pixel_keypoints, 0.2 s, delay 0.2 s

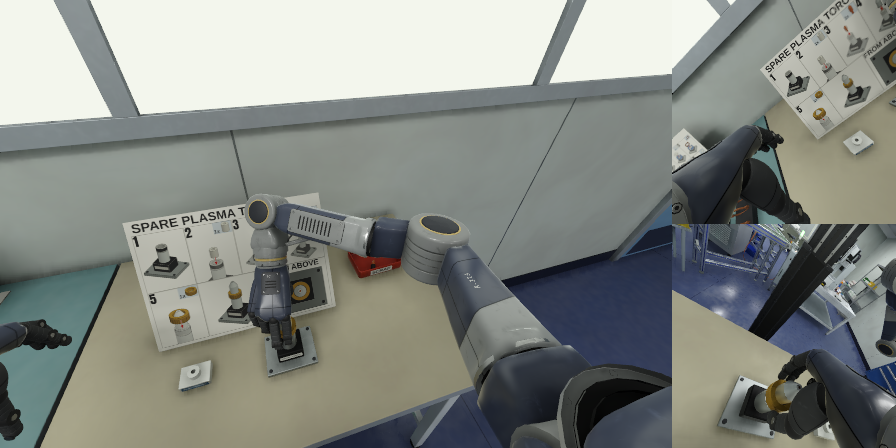R -104 208 550, -1 78 62, 8 62 -78, 45, tips 15 17 125, 23 77 125, 6 77 125, -10 40 66, -21 39 59. L -415 217 374, 0 78 63, 27 60 -75, 96, tips 15 12 123, 21 -106 124, 4 -106 125, -13 -107 122, -28 -104 102. Base. Camera 616, 0 -78 -63

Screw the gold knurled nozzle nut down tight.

R442595501450635485448664517t500514498i500493499m500493499r500500497l500500498 L136663500177803500224672500 B500500500
